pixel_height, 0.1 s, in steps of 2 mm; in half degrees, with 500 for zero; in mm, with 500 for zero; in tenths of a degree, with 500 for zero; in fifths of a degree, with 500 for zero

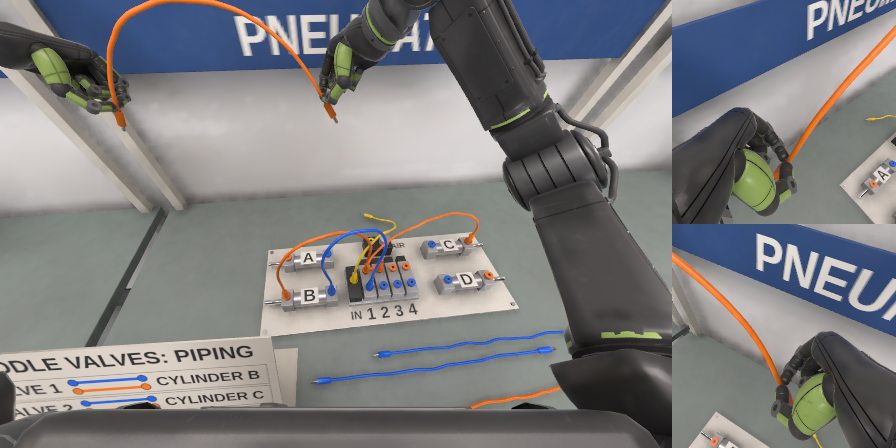R -23 175 437, -43 89 -15, -26 3 96, 0, tips 18 36 107, 19 51 108, 7 45 62, -10 43 56, -22 42 51. L -374 175 403, 46 88 -14, -20 -5 -98, 0, tips 18 -35 108, 19 -50 109, 6 -45 62, -10 -43 56, -22 -42 50. Base. Head 0 50. Camera 1441, 0 77 64, 100 0 0

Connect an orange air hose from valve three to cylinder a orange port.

R322101634500500500500t501513493i503488491m500500499r500500500l500500500 L120109634500500500501t502485492i503512491m500500501r500500500l501500501 B484509461
